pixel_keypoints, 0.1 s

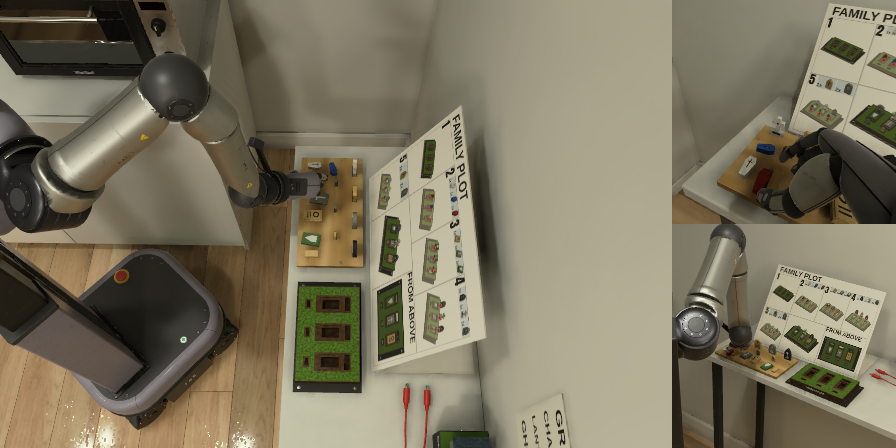R -57 -101 1187, 4 -19 98, 100 7 -3, 24, tips 13 14 104, 13 65 105, 5 37 62, -8 34 56. Base. Camera 1065, 0 -44 -90

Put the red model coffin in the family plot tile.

R468438505460427505484428505t500500500i499500500m500500500r500500500 B500500500
